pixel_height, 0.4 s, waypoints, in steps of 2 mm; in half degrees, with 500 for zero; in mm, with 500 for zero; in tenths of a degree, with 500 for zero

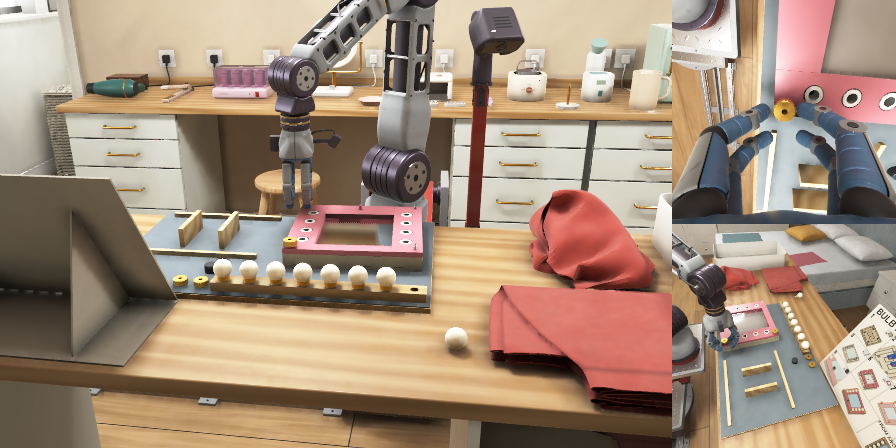R -87 445 1266, 0 100 1, 0 1 -100, 29, tips 18 -22 147, 18 22 147, -18 22 146, -18 -22 146. Base. Camera 1314, -1 37 93, 100 2 0

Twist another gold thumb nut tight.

R301199435500393499499t500500500i500500500m500500500r500500500 B500500500
